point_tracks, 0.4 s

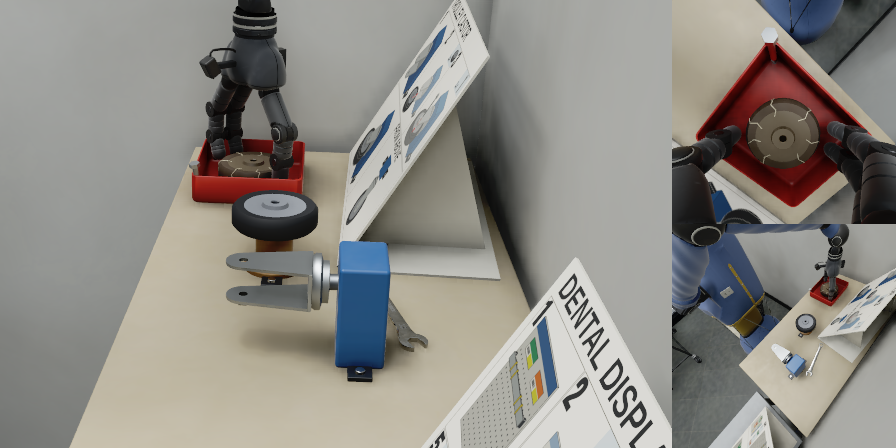R -119 -95 1377, -5 92 39, -62 -33 71, 111, tips 0 -68 176, 15 66 178, -15 66 178. Base. Camera 494, 4 -92 -39
0: (253.1, 74.1, 1.330)
1: (278.4, 170.1, 1.330)
2: (226.9, 143.9, 1.423)
3: (0.000, -0.068, 0.176)
4: (0.015, 0.066, 0.178)
5: (-0.015, 0.066, 0.178)
base: (0.000, 0.000, 0.000)

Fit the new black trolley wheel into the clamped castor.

0: (255.2, 30.8, 1.286)
1: (281.7, 131.9, 1.279)
2: (228.2, 104.0, 1.387)
3: (0.000, -0.075, 0.176)
4: (0.015, 0.073, 0.178)
5: (-0.015, 0.073, 0.178)
